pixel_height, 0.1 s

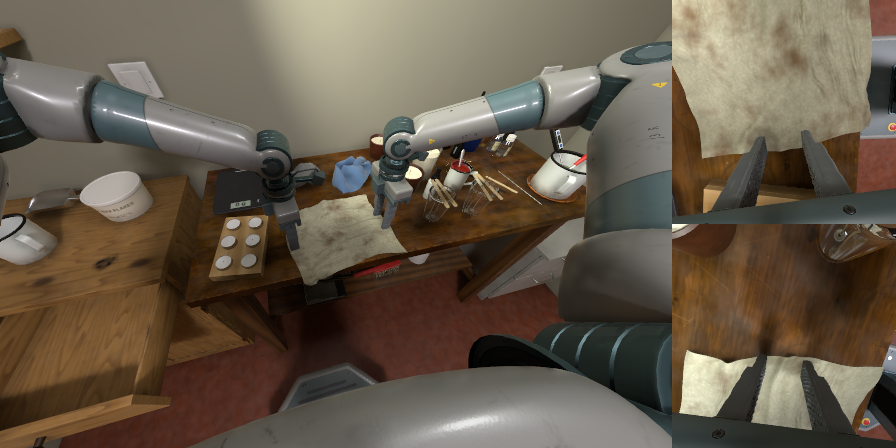R 138 511 443, 1 100 0, 33 0 -94, 45. L -120 496 359, -1 100 0, 36 0 -93, 45. Base. Head -14 50. Camera 672, 0 77 64, 100 0 0

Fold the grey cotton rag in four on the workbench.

R381218157500500500500 L292240161500498500500 B500500500 E500500
